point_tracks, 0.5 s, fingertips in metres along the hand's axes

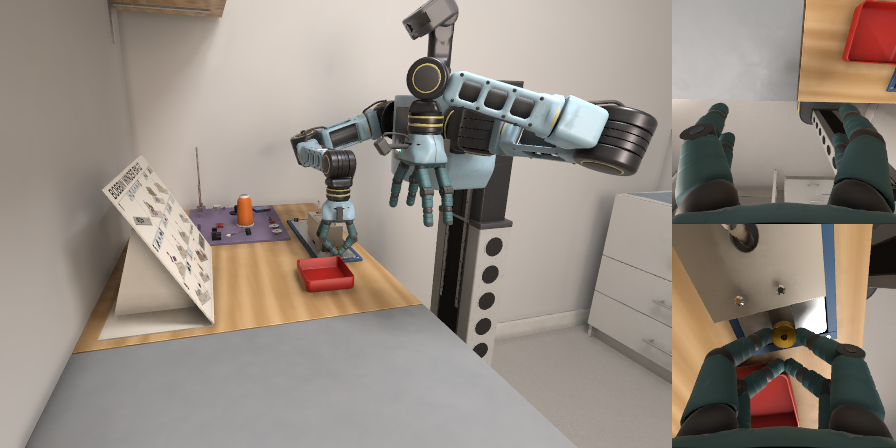R 3 65 1067, -2 96 29, 100 -1 9, 19, tips 19 -17 130, 19 18 130, -19 7 127, -19 -6 127. L 150 -28 749, -2 96 29, -31 -28 91, 112, tips 19 66 131, 19 -66 131, -19 -66 131, -19 66 131. Base. Camera 406, 2 -96 -29
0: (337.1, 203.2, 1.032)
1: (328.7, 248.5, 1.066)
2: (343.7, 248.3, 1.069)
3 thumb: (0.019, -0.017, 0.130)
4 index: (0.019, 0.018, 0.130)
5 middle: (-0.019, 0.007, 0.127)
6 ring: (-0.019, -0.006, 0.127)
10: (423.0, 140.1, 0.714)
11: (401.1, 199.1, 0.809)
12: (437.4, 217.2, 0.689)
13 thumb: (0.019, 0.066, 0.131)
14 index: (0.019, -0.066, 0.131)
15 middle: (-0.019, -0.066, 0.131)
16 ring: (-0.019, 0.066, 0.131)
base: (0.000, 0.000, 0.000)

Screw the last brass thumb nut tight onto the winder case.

0: (336.0, 203.1, 1.033)
1: (329.8, 248.0, 1.069)
2: (339.8, 248.7, 1.065)
3 thumb: (0.019, -0.017, 0.131)
4 index: (0.019, 0.016, 0.131)
5 middle: (-0.019, 0.008, 0.129)
6 ring: (-0.019, -0.008, 0.127)
10: (422.9, 140.1, 0.714)
11: (401.0, 199.2, 0.809)
12: (437.3, 217.3, 0.689)
